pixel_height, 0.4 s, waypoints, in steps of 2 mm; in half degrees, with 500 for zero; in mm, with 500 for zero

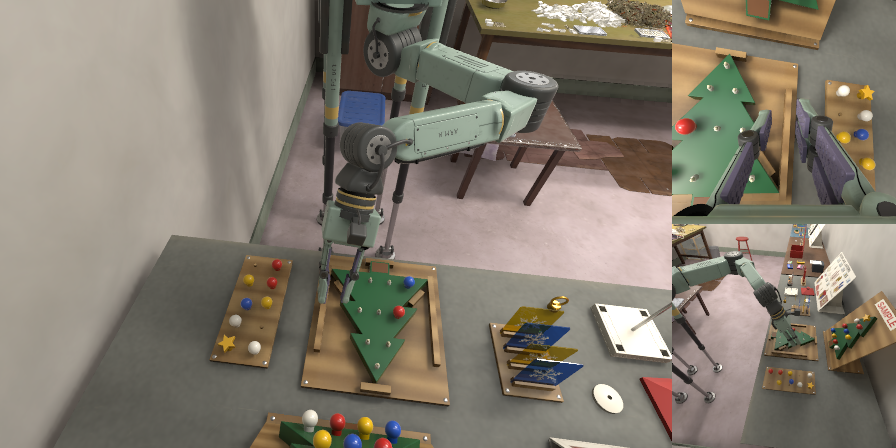R 18 521 315, -18 83 -53, -98 -18 5, 27. Camera 1392, 3 74 67, 100 -4 0

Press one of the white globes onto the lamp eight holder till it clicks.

R256330415499503500500
